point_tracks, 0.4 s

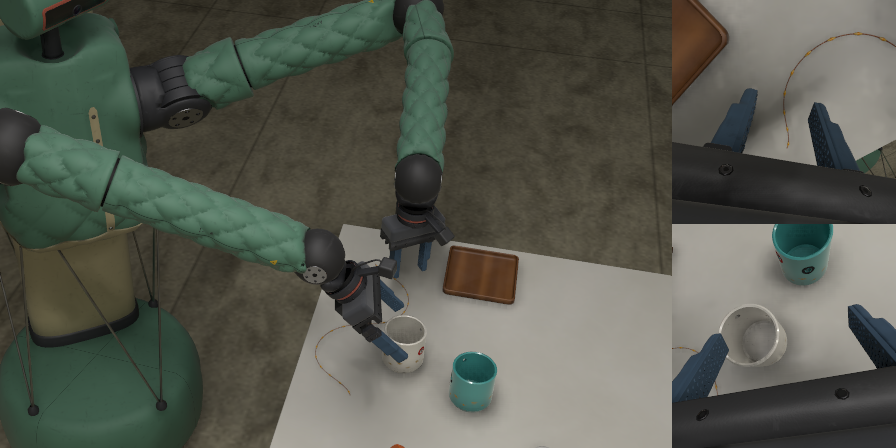R 103 176 1650, 64 60 48, 0 63 -78, 110. L 139 82 1877, -4 78 62, -92 22 -33, 48. Camera 2110, 3 -78 -62
0: (351.5, 287.3, 1.592)
1: (394.4, 301.2, 1.701)
2: (398.2, 356.1, 1.600)
10: (413.0, 216.7, 1.802)
11: (391.7, 270.1, 1.865)
12: (423.5, 261.7, 1.888)

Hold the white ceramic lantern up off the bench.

0: (348.8, 301.9, 1.675)
1: (402.7, 301.4, 1.769)
2: (410.2, 353.7, 1.667)
10: (411.9, 229.9, 1.821)
11: (397.2, 280.5, 1.890)
12: (415.8, 275.5, 1.903)
